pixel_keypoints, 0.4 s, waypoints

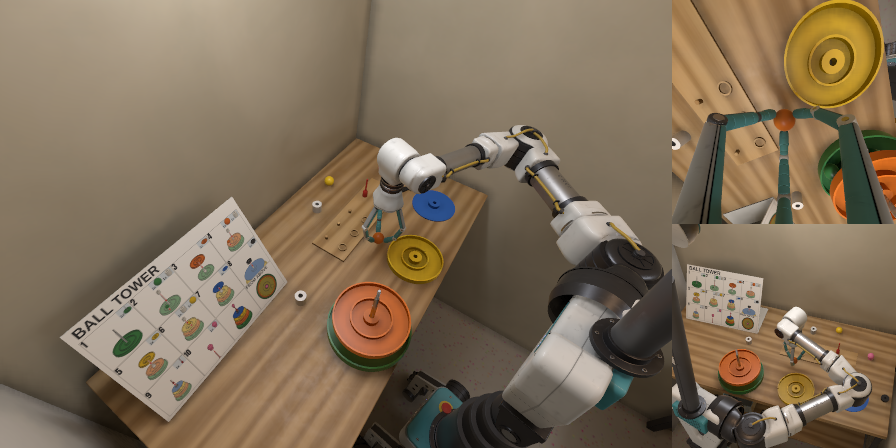R 128 36 1008, -6 64 76, 2 76 -65, 30, tips 0 -20 199, 18 11 199, -20 11 199. Base. Camera 862, 5 -65 -76

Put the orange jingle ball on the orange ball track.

R544522340536556353537574358t500511496i485492495m515490495 B500500500
